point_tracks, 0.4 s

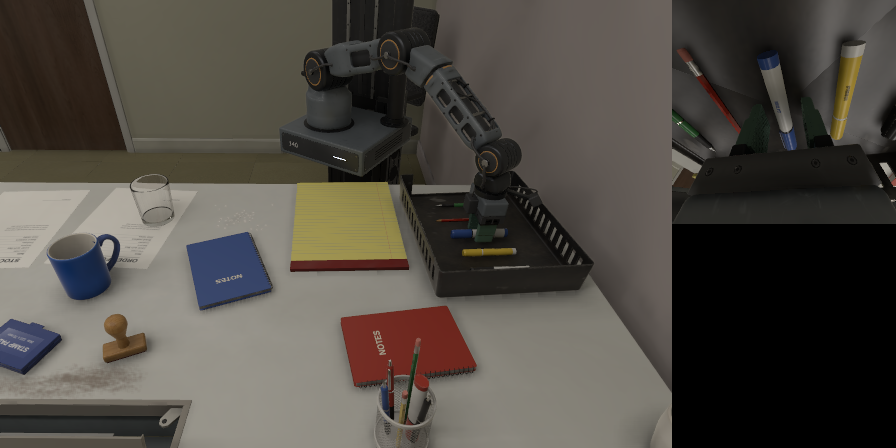R 338 15 1037, -1 82 57, 6 57 -82, 41. Camera 629, 0 -82 -57
0: (490.3, 184.8, 0.968)
1: (475.2, 221.9, 1.062)
2: (483.7, 237.1, 1.011)

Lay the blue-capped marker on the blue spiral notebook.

0: (489.8, 186.3, 0.970)
1: (474.7, 223.1, 1.064)
2: (483.2, 238.4, 1.014)
